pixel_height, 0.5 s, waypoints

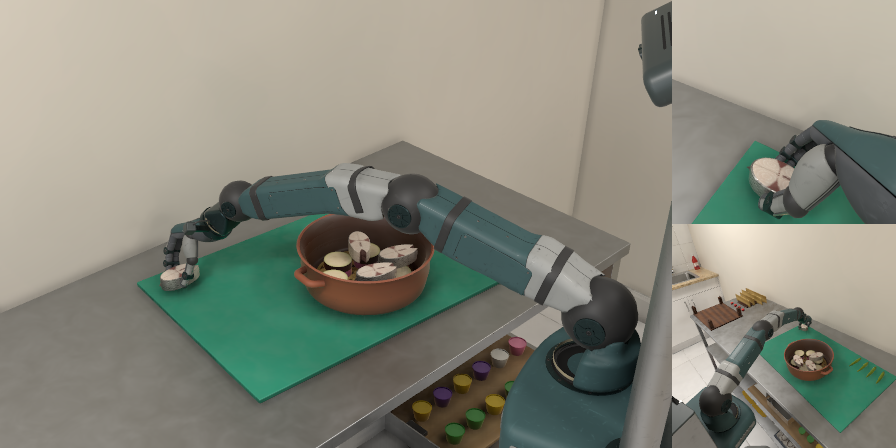R -315 1046 1541, -30 93 -21, -57 0 82, 39, tips 15 12 124, 21 66 126, 4 66 126. Base. Camera 1080, 0 52 86, 100 0 0

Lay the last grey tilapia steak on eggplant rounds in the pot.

R201249090500503500485t500507499i500495499m500497499 B500500500
